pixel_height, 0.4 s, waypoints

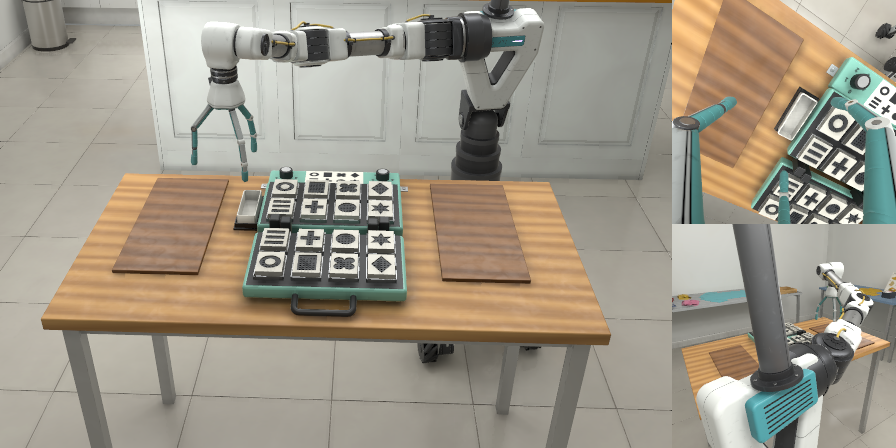R -246 827 1593, 0 100 -1, 100 0 -4, 159, tips 0 -87 200, 74 43 200, -74 43 200. Base. Camera 976, 0 53 85, 100 0 0

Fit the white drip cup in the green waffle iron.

R230157159500500500501i500500500m500500500 B500500500
